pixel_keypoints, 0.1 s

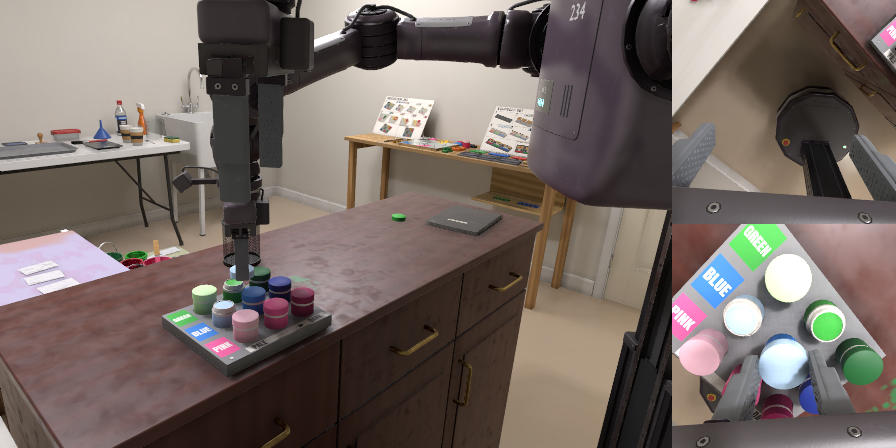R -154 71 803, -3 95 31, -17 -31 93, 39. L -66 -46 398, -3 95 32, 8 -32 95, 110. Base. Camera 429, 3 -95 -32

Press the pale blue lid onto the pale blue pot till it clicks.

R388471457390589464391570455 L416179500436396500397447500 B500500500
